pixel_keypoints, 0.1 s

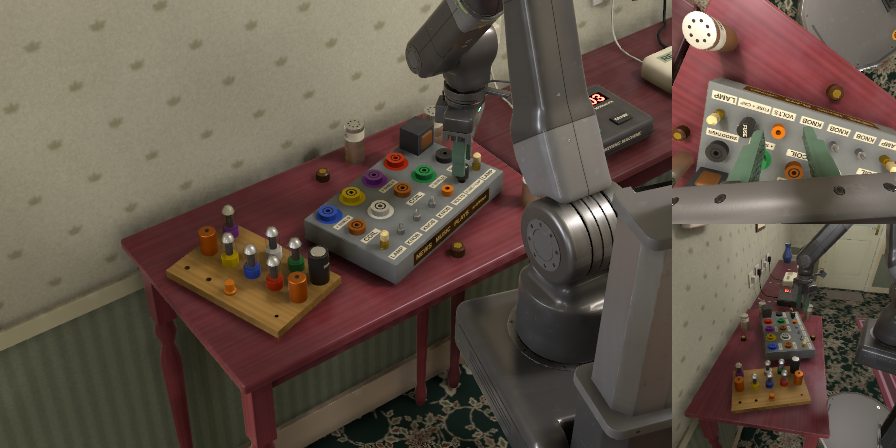R 209 -106 1861, 3 77 63, -29 61 -73, 39. Camera 2025, -3 -78 -63

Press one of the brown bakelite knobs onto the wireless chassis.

R627322481618399482628430481
